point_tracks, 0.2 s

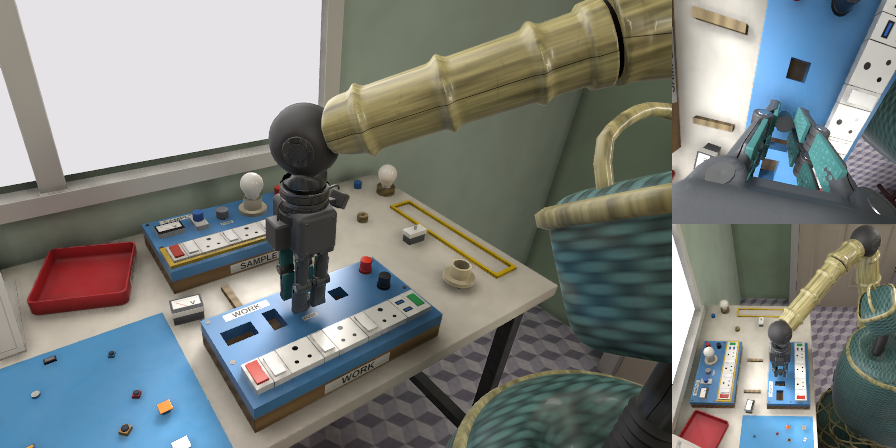R -48 97 668, -5 85 52, 55 46 -70, 22. Camera 509, 5 -85 -52
0: (302.9, 218.8, 0.606)
1: (294.6, 281.9, 0.683)
2: (309.1, 298.2, 0.653)

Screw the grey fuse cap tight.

0: (302.8, 218.9, 0.606)
1: (292.6, 279.6, 0.687)
2: (311.8, 300.9, 0.648)
